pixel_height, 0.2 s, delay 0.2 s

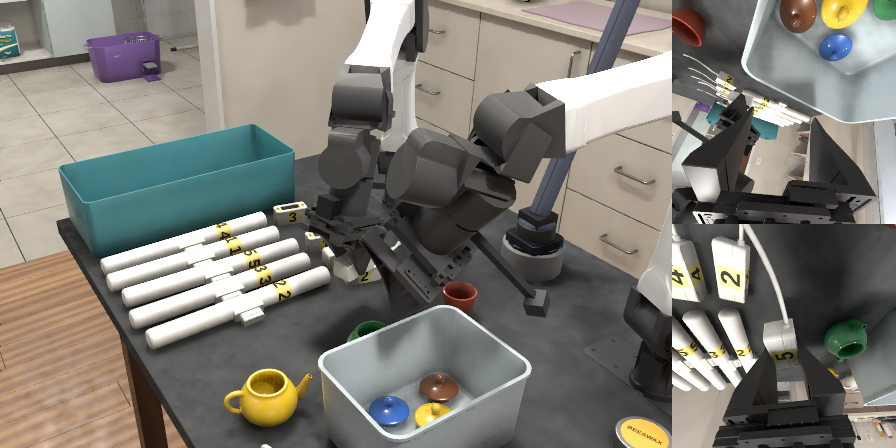R 28 551 867, -18 97 -18, 73 1 -68, 29. L 97 475 679, -45 78 42, -59 9 -80, 75. Camera 629, 0 49 87, 100 0 0

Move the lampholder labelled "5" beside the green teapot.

R360276060500499500490 L411289152498502499500
